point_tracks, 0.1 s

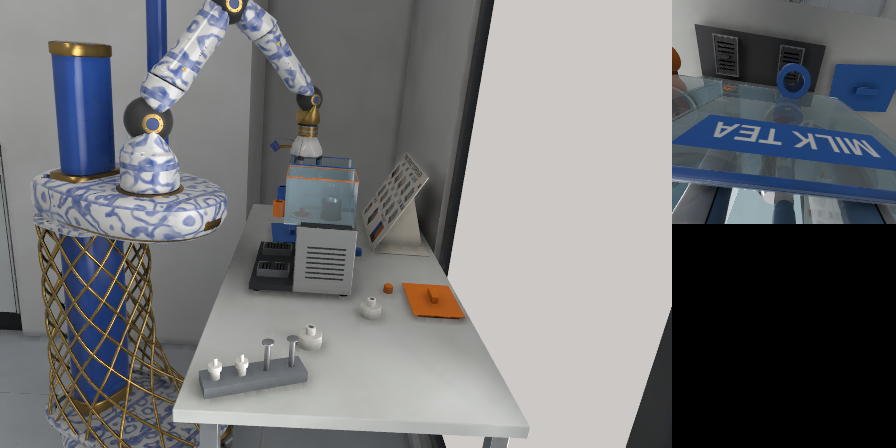R -93 -108 1527, -8 95 30, 34 -26 90, 8, tips 0 -12 146, 11 6 146, -10 6 146. Base. Camera 1349, 9 -94 -32
0: (305.6, 144.8, 1.490)
1: (301.0, 186.8, 1.514)
2: (304.9, 184.9, 1.539)
3: (0.000, -0.012, 0.146)
4: (0.011, 0.006, 0.146)
5: (-0.010, 0.006, 0.146)
base: (0.000, 0.000, 0.000)

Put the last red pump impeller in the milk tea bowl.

0: (305.5, 144.9, 1.491)
1: (301.6, 186.6, 1.518)
2: (304.3, 185.3, 1.536)
3: (-0.001, -0.004, 0.142)
4: (-0.001, 0.001, 0.140)
5: (0.003, -0.001, 0.138)
